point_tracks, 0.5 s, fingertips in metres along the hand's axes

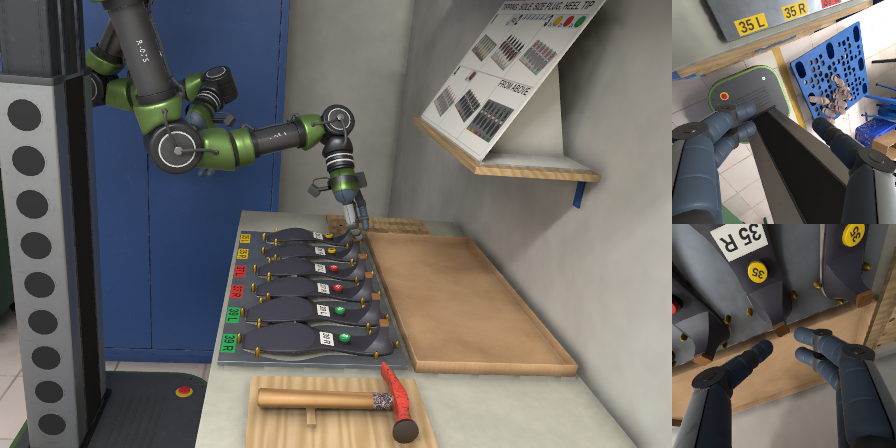R 52 13 1293, 29 85 44, 13 -48 86, 22, tips 0 -20 145, 12 19 147, -12 19 146. L -326 -132 1364, -7 99 -10, -32 -11 -94, 58, tips 0 39 146, 12 -37 147, -12 -37 147. Base. Camera 1321, 9 -94 -33
0: (343.3, 181.2, 1.241)
1: (357.6, 233.6, 1.275)
2: (359.3, 224.4, 1.311)
3 thumb: (0.000, -0.020, 0.145)
4 index: (0.012, 0.019, 0.147)
5 middle: (-0.012, 0.019, 0.146)
10: (201.0, 116.8, 1.375)
11: (187.0, 163.1, 1.327)
12: (205.1, 169.9, 1.401)
13 thumb: (0.000, 0.039, 0.146)
14 index: (0.012, -0.037, 0.147)
15 middle: (-0.012, -0.037, 0.147)
base: (0.000, 0.000, 0.000)

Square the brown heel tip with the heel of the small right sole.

0: (342.0, 185.2, 1.244)
1: (356.2, 237.3, 1.279)
2: (358.0, 228.0, 1.315)
10: (201.0, 116.8, 1.375)
11: (187.1, 163.1, 1.327)
12: (205.1, 169.9, 1.401)
14 index: (0.012, -0.038, 0.147)
